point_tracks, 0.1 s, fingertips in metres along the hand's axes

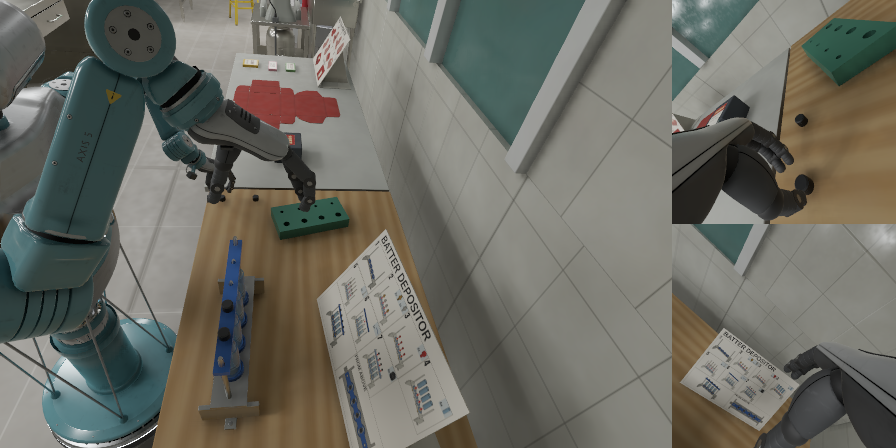R -101 -36 478, -11 72 69, 99 1 14, 96, tips 15 -12 123, 21 106 124, 4 106 125. L -395 -116 1244, -11 72 69, -80 35 -49, 33, tips 15 -23 124, 23 -71 125, 7 -71 125. Base. Camera 856, 11 -72 -69
0: (254.7, 111.6, 0.396)
1: (213.4, 194.6, 0.470)
2: (302.6, 196.5, 0.487)
3 thumb: (0.015, -0.012, 0.123)
4 index: (0.021, 0.106, 0.124)
5 middle: (0.004, 0.106, 0.125)
10: (216.4, 160.2, 1.161)
11: (213.1, 191.7, 1.231)
12: (227.7, 187.0, 1.257)
13 thumb: (0.015, -0.023, 0.124)
14 index: (0.023, -0.071, 0.125)
15 middle: (0.007, -0.071, 0.125)
base: (0.000, 0.000, 0.000)

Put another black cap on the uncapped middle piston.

0: (254.9, 111.7, 0.396)
1: (213.6, 194.6, 0.470)
2: (302.8, 196.6, 0.487)
10: (216.7, 164.9, 1.172)
11: (213.8, 195.8, 1.242)
12: (227.6, 191.3, 1.266)
13 thumb: (0.015, -0.025, 0.124)
14 index: (0.023, -0.069, 0.125)
15 middle: (0.007, -0.068, 0.125)
